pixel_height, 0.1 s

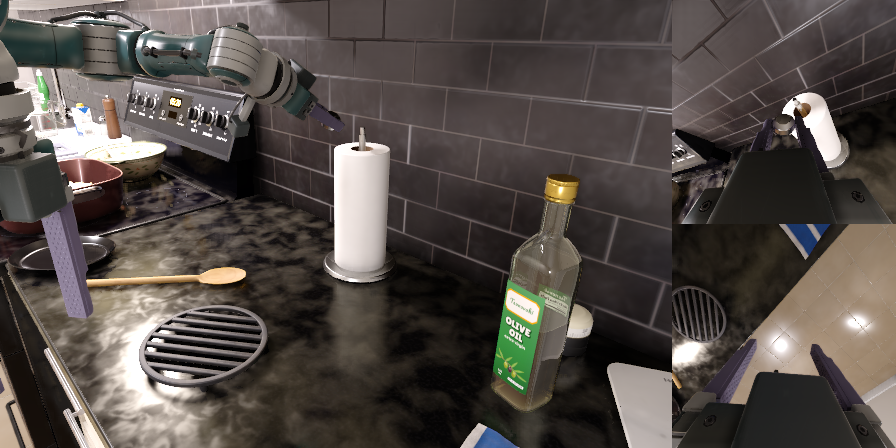R -219 206 274, 0 100 0, -16 0 -99, 80. L -12 138 771, 50 46 74, 62 40 -67, 31. Camera 436, 0 39 92, 100 0 0

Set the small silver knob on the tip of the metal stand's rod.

R035336230 L346111305496475472490
